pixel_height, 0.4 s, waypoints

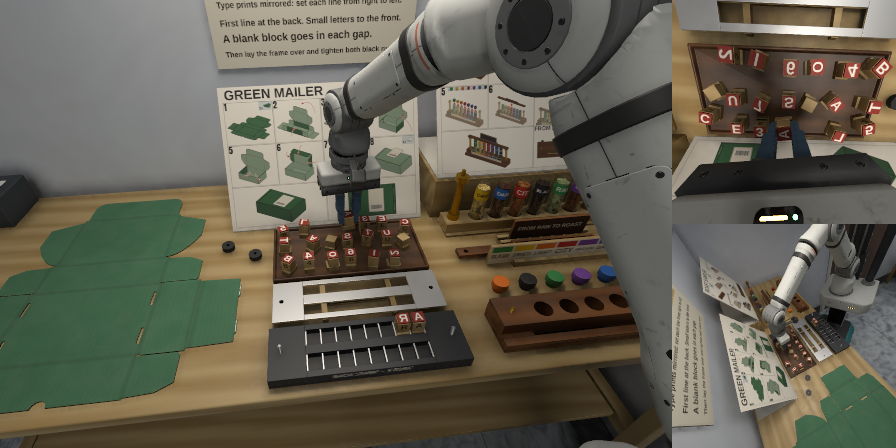R 19 457 583, 0 100 0, -97 0 -23, 18. Base. Camera 521, -1 63 77, 100 1 0

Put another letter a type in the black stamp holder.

R353219094497466502482 B500500500
